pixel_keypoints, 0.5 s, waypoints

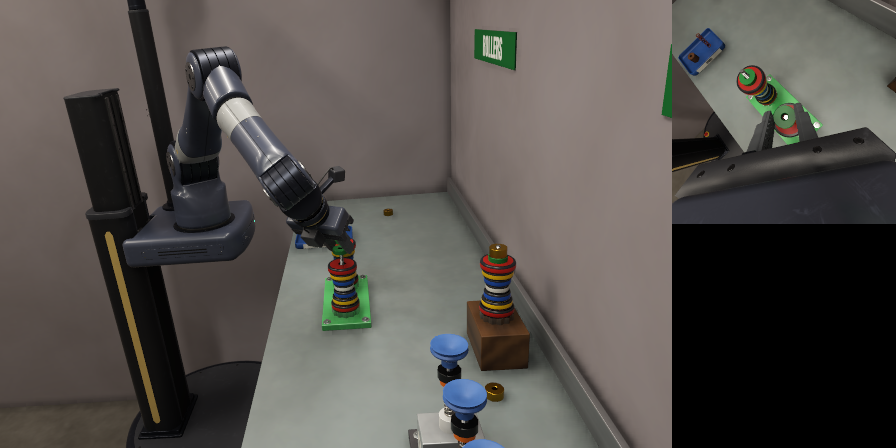R 7 42 1047, 39 49 78, 86 12 -50, 30. Base. Camera 580, -9 -93 -36

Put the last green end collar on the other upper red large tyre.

R478495505494537503512542506 B500500500
